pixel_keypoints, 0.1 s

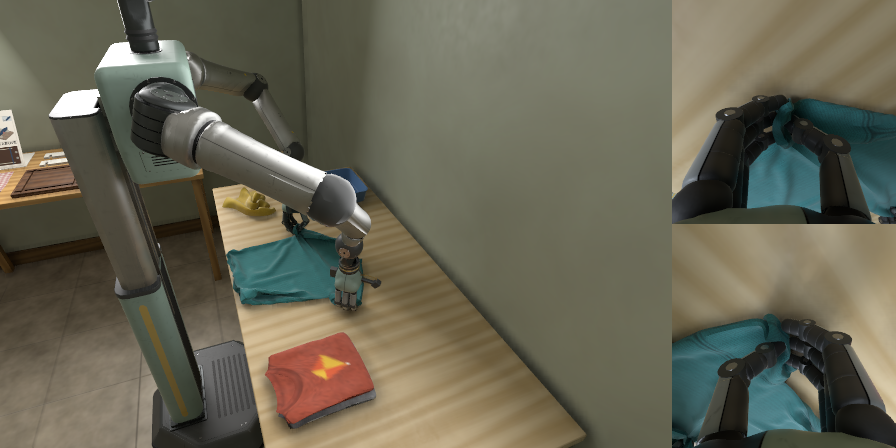R 41 242 1196, 2 79 61, -33 58 -74, 1, tips 0 -6 142, 23 6 145, 0 12 145, -23 6 144. L -151 16 1510, 5 83 56, 93 17 -33, 3, tips 0 7 142, 23 -6 144, 0 -13 147, -23 -7 144. Base. Camera 897, 0 -82 -57

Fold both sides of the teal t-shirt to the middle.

R512575501513614498512617504t500507497i500498499m500493498r500499500 L459460487463500490460500487t500493497i500500500m500508497r500500500 B500500500
